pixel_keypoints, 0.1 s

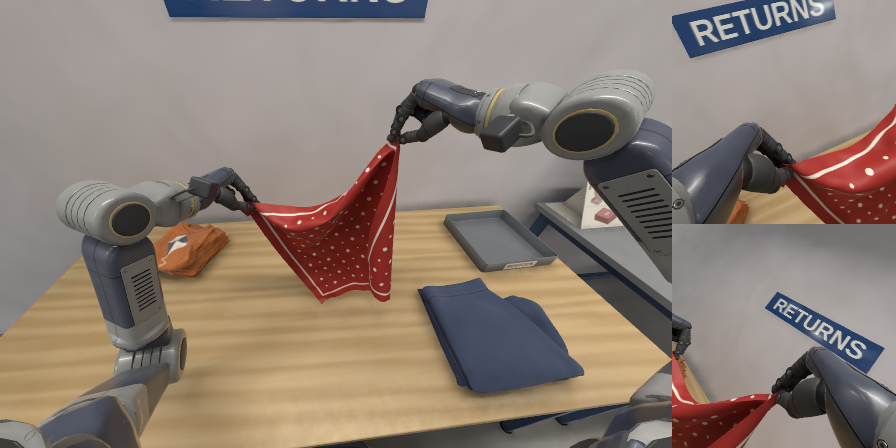R 108 -158 399, -44 22 87, -46 -89 -1, 0, tips 16 39 125, 24 47 125, 6 47 126, -10 43 56, -22 42 51. L -185 -44 488, 38 37 85, 5 91 -42, 0, tips 14 -40 124, 24 -48 125, 6 -48 126, -10 -43 56, -22 -42 51. Base. Head 0 40. Camera 1466, 0 -76 -65

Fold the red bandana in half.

R621300505567384511561366515t505541476i493481489m497479485r500500500l500500500 L358407459408463474409450473t507459476i492520489m497521486r499500500l501501500 B500500500
